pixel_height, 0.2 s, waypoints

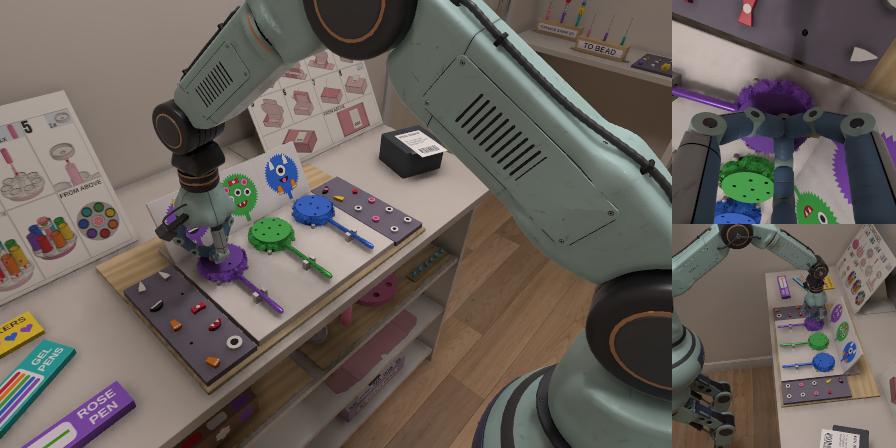R -192 545 591, 1 100 0, -59 1 81, 0, tips 0 -8 133, 7 4 133, -7 4 133. Base. Camera 606, 3 62 78, 100 -4 0

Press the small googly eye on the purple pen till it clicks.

R213253061500500500501t500503499i496497497m504498497 B500500500
